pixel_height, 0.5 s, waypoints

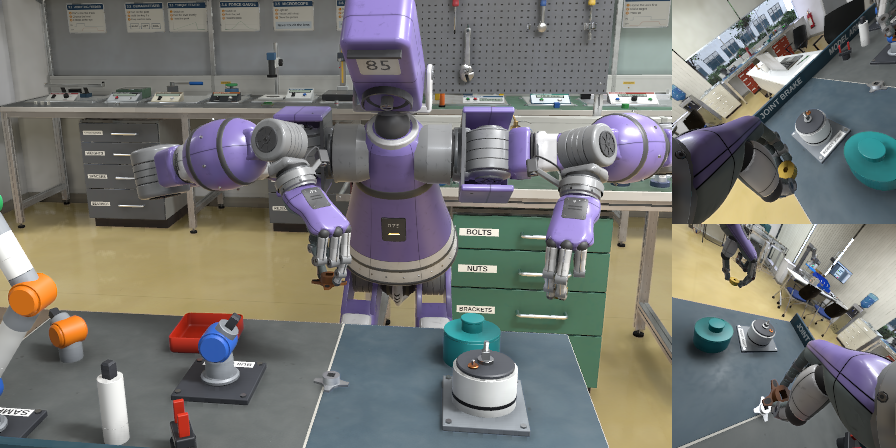R -16 394 1056, 0 100 -1, 61 0 -79, 11, tips 15 29 124, 15 65 125, 6 45 63, -10 43 56. L 331 409 1025, 0 100 0, 40 0 92, 21, tips 15 -28 124, 23 -65 125, 7 -64 125, -10 -43 56. Base. Camera 558, 0 29 96, 100 1 0

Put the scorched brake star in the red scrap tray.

R260261163500499500489t501513497i502488497m500500500r500499501 L557285150500500500485t502487496i499506498m500507497r500501500 B500500500
